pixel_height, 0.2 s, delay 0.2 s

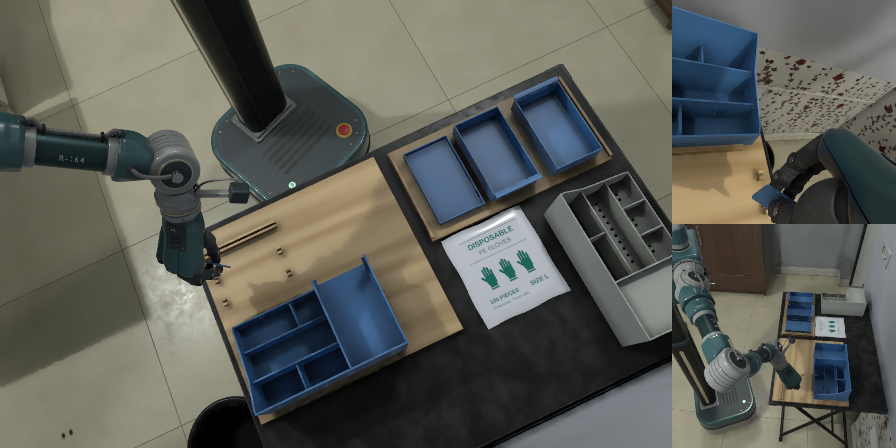R -296 902 213, 9 100 2, -25 5 -97, 0, tips 15 40 124, 24 53 125, 6 53 125, -10 42 56, -22 41 51. Base. Camera 1004, -10 95 29, 99 10 0

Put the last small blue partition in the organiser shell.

R231291099512545497501t501511496i499495498m499494497r499501499l500500500 B500500500
